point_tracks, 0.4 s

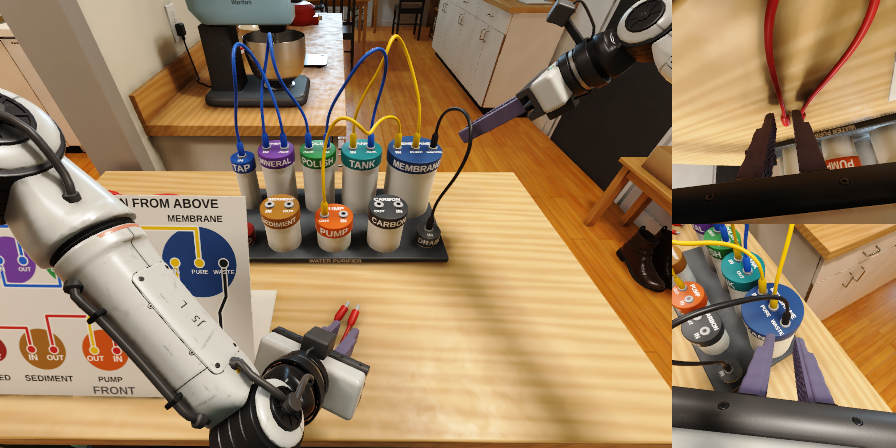R 257 -177 594, -51 24 83, 64 -53 55, 25. L 12 179 511, 30 3 95, -91 -28 30, 22. Base. Head 0 43. Camera 508, 0 -73 -68
0: (535.9, 93.3, 0.495)
1: (465.5, 134.6, 0.582)
2: (475.1, 125.9, 0.607)
10: (316.2, 361.3, 0.397)
11: (331.1, 327.6, 0.517)
12: (354.5, 337.4, 0.505)
base: (0.000, 0.000, 0.000)
head: (0.001, 0.751)

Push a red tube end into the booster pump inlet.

0: (535.9, 93.4, 0.495)
1: (465.5, 134.6, 0.582)
2: (475.1, 125.9, 0.607)
10: (324.3, 348.8, 0.419)
11: (335.1, 318.6, 0.541)
12: (360.9, 329.2, 0.527)
